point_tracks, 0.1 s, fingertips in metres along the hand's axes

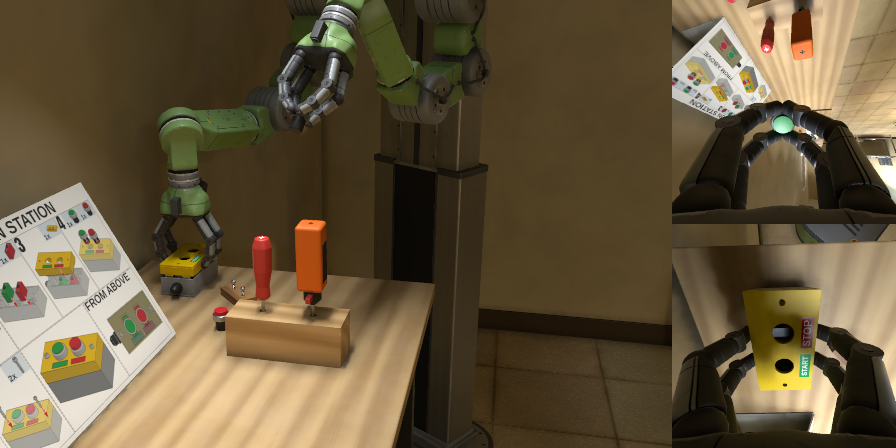R -292 66 1473, 0 95 31, 97 7 -21, 62, tips 18 -39 146, 18 39 146, -18 39 146, -18 -39 146. L -51 -169 1126, -33 90 -28, 87 18 -46, 0, tips 19 4 146, 18 -9 146, -18 -9 146, -18 6 146. Base. Camera 579, 0 -95 -31
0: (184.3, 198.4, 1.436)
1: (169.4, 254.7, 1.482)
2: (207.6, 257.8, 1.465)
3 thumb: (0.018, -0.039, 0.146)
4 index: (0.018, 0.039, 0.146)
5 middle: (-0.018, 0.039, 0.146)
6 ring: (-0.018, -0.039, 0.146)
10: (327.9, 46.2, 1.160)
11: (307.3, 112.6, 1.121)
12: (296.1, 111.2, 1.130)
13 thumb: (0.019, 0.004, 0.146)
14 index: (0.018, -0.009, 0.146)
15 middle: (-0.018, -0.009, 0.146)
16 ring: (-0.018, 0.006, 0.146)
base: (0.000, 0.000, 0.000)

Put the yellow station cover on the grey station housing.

0: (184.7, 201.3, 1.438)
1: (173.1, 257.7, 1.483)
2: (204.3, 260.3, 1.469)
3 thumb: (0.018, -0.016, 0.141)
4 index: (0.018, 0.005, 0.137)
5 middle: (-0.018, 0.005, 0.137)
6 ring: (-0.018, -0.004, 0.137)
10: (328.2, 45.9, 1.160)
11: (307.6, 112.3, 1.122)
12: (296.4, 110.9, 1.131)
13 thumb: (0.019, -0.003, 0.142)
14 index: (0.018, 0.002, 0.141)
15 middle: (-0.018, 0.003, 0.140)
16 ring: (-0.018, -0.006, 0.140)
